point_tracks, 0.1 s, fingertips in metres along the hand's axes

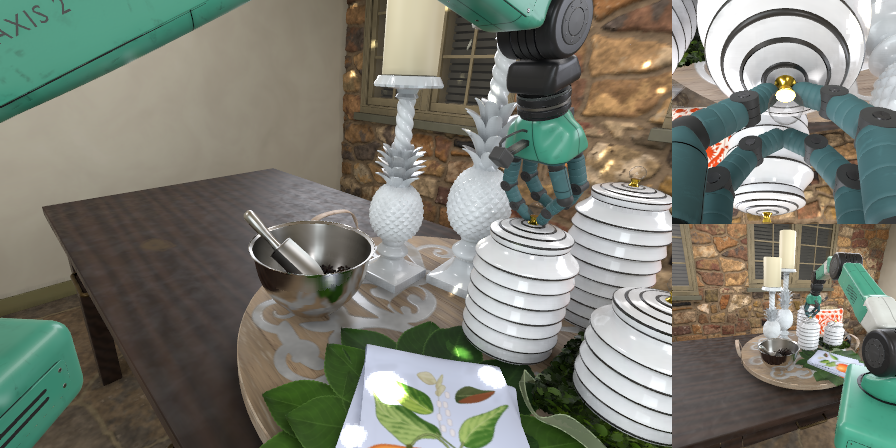R 307 -22 552, 29 80 52, -49 -34 80, 7, tips 18 -10 146, 18 13 146, -18 4 145, -18 -6 145. Camera 449, 3 -93 -37
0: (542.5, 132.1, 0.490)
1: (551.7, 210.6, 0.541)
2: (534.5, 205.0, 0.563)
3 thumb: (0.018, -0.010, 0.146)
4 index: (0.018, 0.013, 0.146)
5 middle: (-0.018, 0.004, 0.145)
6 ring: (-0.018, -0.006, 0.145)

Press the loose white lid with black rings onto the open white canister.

0: (542.4, 132.2, 0.490)
1: (549.3, 209.9, 0.544)
2: (536.7, 205.7, 0.560)
3 thumb: (0.018, -0.004, 0.143)
4 index: (0.018, 0.003, 0.142)
5 middle: (-0.018, -0.005, 0.141)
6 ring: (-0.018, 0.003, 0.141)
